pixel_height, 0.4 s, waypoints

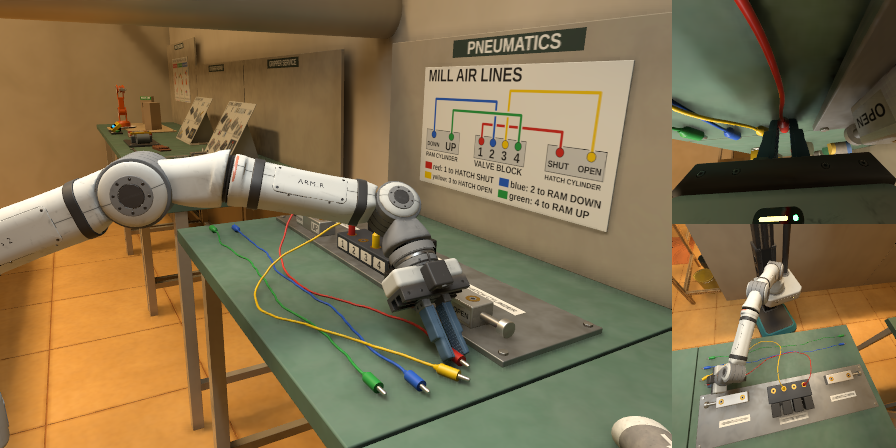R 160 346 600, 32 71 -63, 90 -1 44, 14. Camera 362, 0 27 96, 100 -1 0

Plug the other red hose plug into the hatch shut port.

R453304074534478465486
